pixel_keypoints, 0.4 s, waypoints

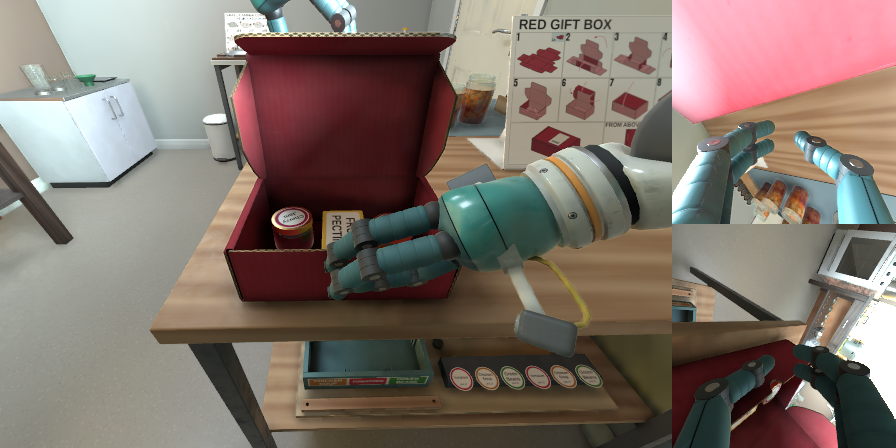R 16 48 240, -81 40 43, -56 -32 -76, 20, tips 0 -19 146, 12 18 146, -12 18 146. L -7 -199 351, 51 68 53, -79 12 60, 21, tips 0 20 146, 12 -18 146, -12 -18 147. Base. Head -4 37. Camera 258, 0 -80 -60

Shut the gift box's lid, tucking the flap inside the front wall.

R656496519527581521503567510t500500499i500500500m500501500 L431118453482278458504259463t500500500i500500501m500500500 B500500500
